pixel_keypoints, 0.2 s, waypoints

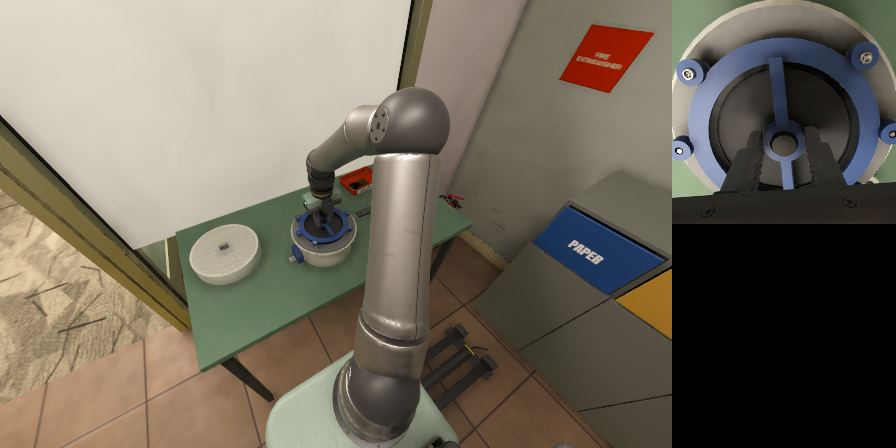R -42 -11 822, 0 68 73, 87 -36 34, 35. Base. Camera 723, 0 -68 -73

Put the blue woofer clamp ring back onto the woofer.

R485454504484496511490493496 B500500500
